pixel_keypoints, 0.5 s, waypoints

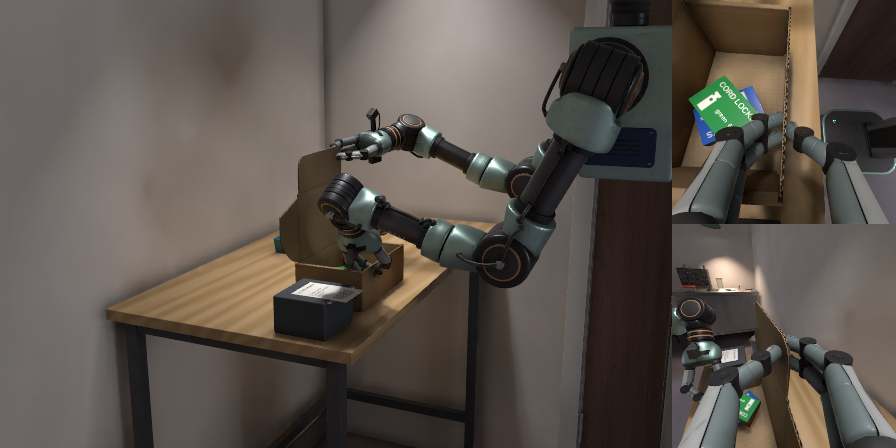R 6 -154 1711, -73 29 -62, -68 -25 68, 0, tips 0 -11 145, 12 7 147, -12 6 147. L 76 98 1572, 28 62 73, 90 9 -42, 0, tips 0 7 145, 12 -7 147, -12 -7 147. Base. Camera 537, -1 -97 -24

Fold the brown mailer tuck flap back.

R543381497510403498503395496t500524486i500480489m500482490 L520518500t500477485i500521489m500520490 B500500500
